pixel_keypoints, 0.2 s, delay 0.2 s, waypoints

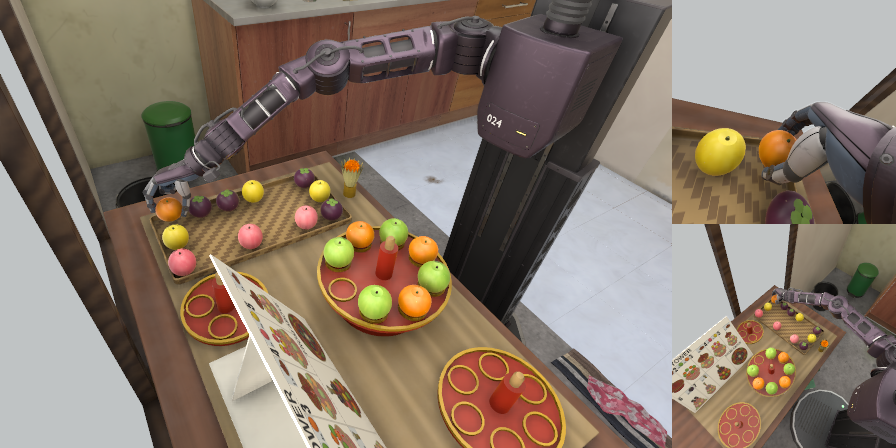R -359 -33 885, -26 84 48, -96 -19 -19, 47, tips 13 7 105, 20 66 105, 5 67 105, -8 34 51, -17 33 46. Base. Camera 659, 6 -74 -67

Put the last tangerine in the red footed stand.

R363389430371475434344470432t500506500i500497500m500496499r500500498l500501499 B500500500
